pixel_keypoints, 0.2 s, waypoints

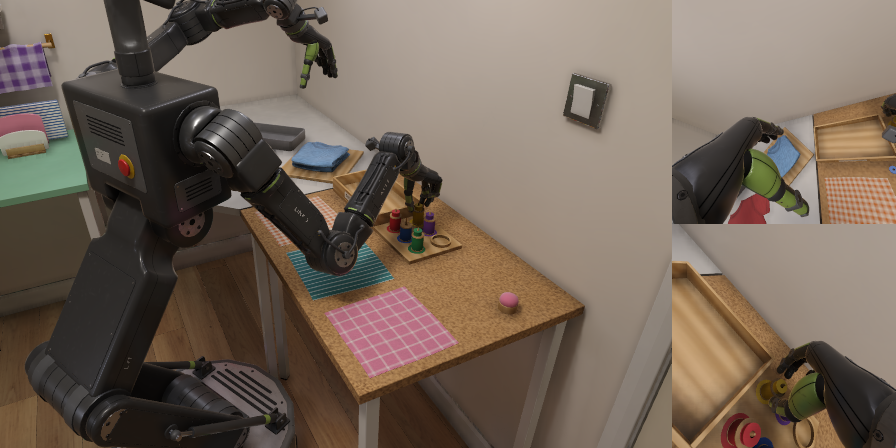R 215 -53 1350, 3 86 52, 76 -36 54, 35, tips 16 22 125, 24 72 126, 7 72 125, -10 40 66, -21 39 59. L -44 -368 1303, 1 85 52, -62 42 -67, 96, tips 15 12 123, 21 -106 124, 4 -106 125, -13 -107 122, -28 -104 102. Base. Camera 731, -1 -85 -52

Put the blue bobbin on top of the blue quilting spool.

R583405499575472500587463497t500500500i500501500m500500500r500500500l500499500 L480207500467290500496274500 B500500500
